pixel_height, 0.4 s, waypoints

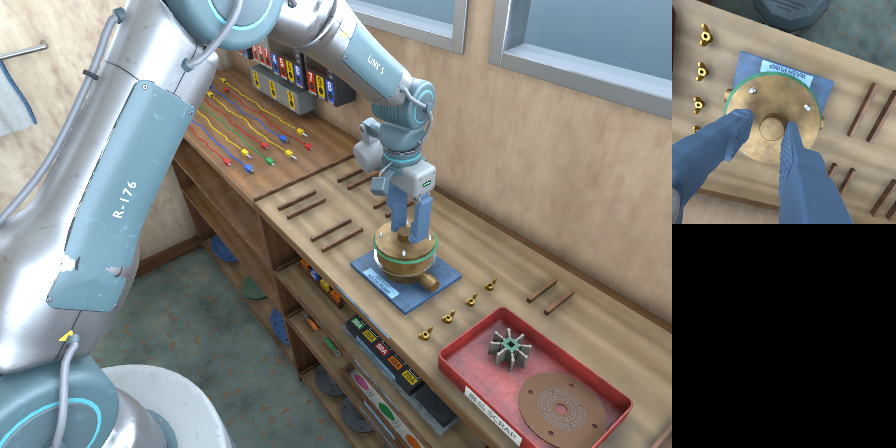R 76 552 655, -1 100 0, -59 0 81, 36. Base. Camera 676, -5 64 77, 100 8 0

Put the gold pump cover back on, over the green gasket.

R421226148500460500500 B500500500
